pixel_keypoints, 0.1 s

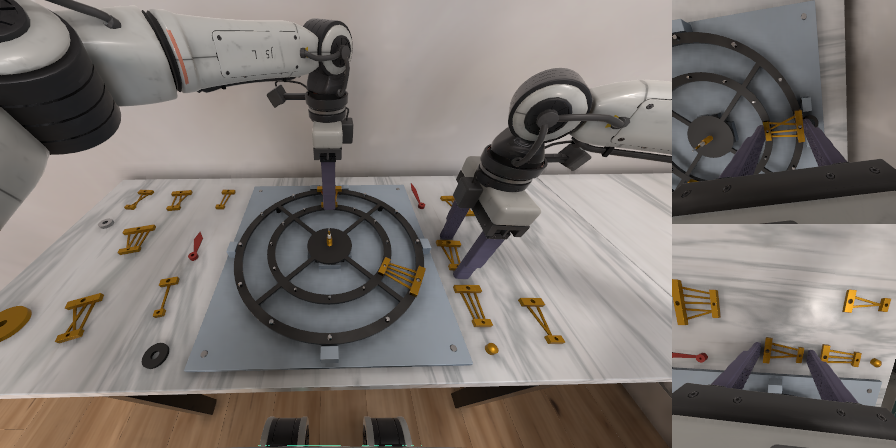R 227 53 427, 0 69 72, -6 72 -69, 82. L -15 -71 505, 0 70 72, -2 -72 70, 67. Base. Head 0 46. Camera 358, 0 -70 -72

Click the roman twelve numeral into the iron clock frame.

R646469502609510501626575501 L491378505492438497492470511 B500500500 E500500
